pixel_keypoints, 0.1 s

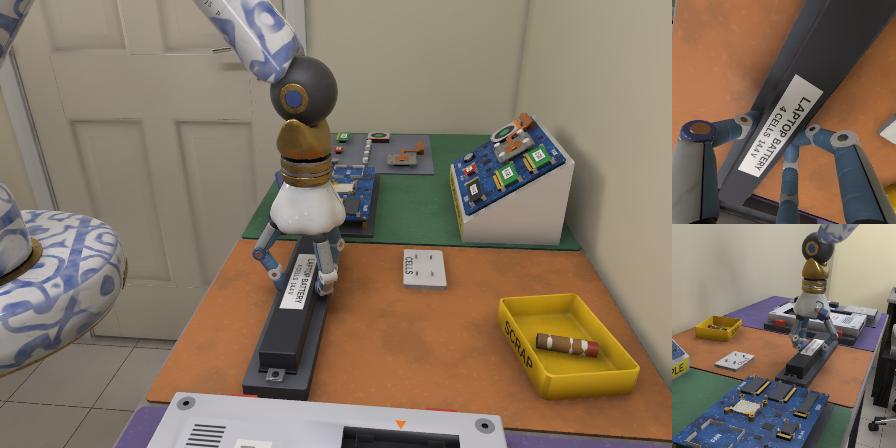R -34 79 685, 1 90 45, 99 4 -10, 29, tips 0 -36 144, 6 14 138, -7 14 139. Camera 411, -2 -89 -45

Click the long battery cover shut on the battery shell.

R471458496462583496488585497t500519496i504492500m496492500
